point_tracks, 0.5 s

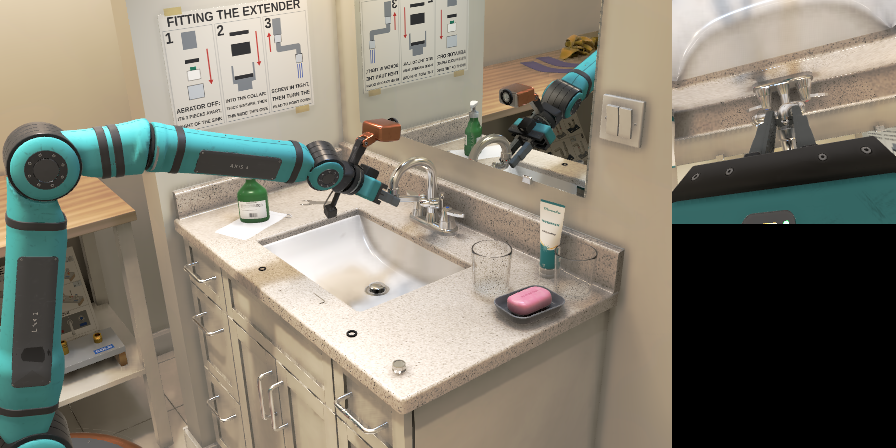R 125 -58 1654, 70 29 65, -58 -30 76, 23. Base. Camera 733, -6 -91 -41
0: (353.5, 181.0, 1.576)
1: (394.8, 200.8, 1.638)
2: (383.0, 195.6, 1.671)
base: (0.000, 0.000, 0.000)

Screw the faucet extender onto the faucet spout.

0: (371.8, 185.1, 1.546)
1: (395.0, 199.0, 1.648)
2: (387.0, 197.8, 1.657)
